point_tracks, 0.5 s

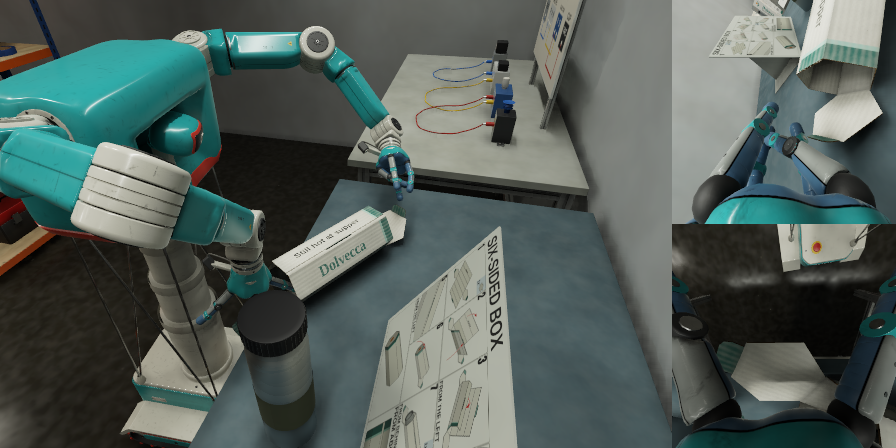R -170 180 827, -2 81 59, 90 -24 37, 126, tips 0 -105 99, 104 0 100, 0 105 99, -104 0 100. L 148 -84 955, 5 78 -63, -96 22 20, 0, tips 0 -21 112, 18 0 131, 0 -25 131, -19 0 131. Base. Camera 1430, -2 -80 -60
0: (246.8, 266.6, 0.756)
1: (217.3, 321.6, 0.800)
2: (286.2, 299.0, 0.854)
3: (0.000, -0.105, 0.099)
4: (0.104, 0.000, 0.100)
5: (0.000, 0.105, 0.099)
6: (-0.104, 0.000, 0.100)
10: (390.1, 154.0, 1.030)
11: (392.6, 188.7, 0.957)
12: (400.9, 186.7, 0.953)
13: (0.000, -0.021, 0.112)
14: (0.018, 0.000, 0.131)
15: (0.000, -0.025, 0.131)
16: (-0.019, 0.000, 0.131)
base: (0.000, 0.000, 0.000)

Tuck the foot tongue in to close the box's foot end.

0: (248.4, 267.7, 0.760)
1: (216.9, 322.2, 0.800)
2: (285.8, 301.1, 0.857)
3: (0.000, -0.106, 0.098)
4: (0.106, 0.000, 0.098)
5: (0.000, 0.103, 0.101)
6: (-0.106, 0.000, 0.098)
10: (394.4, 170.9, 1.085)
11: (396.8, 203.7, 1.008)
12: (404.7, 202.1, 1.005)
13: (0.000, -0.023, 0.110)
15: (0.000, -0.021, 0.130)
16: (-0.018, 0.000, 0.131)
